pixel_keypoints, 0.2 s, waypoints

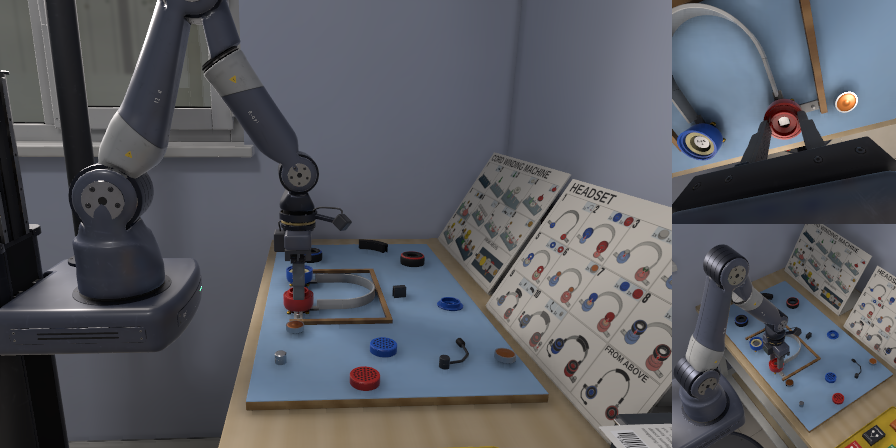R -71 123 921, -1 97 25, 5 25 -97, 40. Base. Camera 409, 1 -97 -25

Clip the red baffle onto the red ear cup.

R462504500463584506462605494 B500500500
